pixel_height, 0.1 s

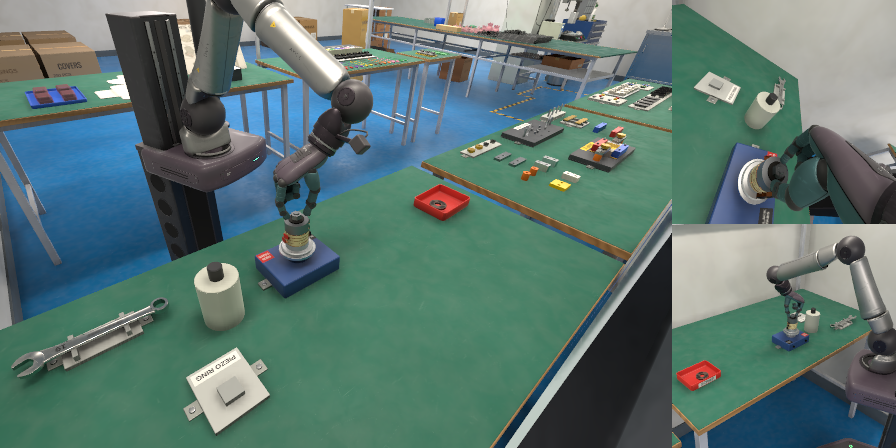R -63 386 581, 0 100 0, -93 0 -38, 15, tips 15 26 124, 15 68 125, 7 44 65, -10 42 58, -22 41 53. Base. Camera 542, 2 58 82, 100 -4 0

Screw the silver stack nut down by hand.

R295211156500437500501t500499500i500502500m500500506r500499505l501499504 B500500500
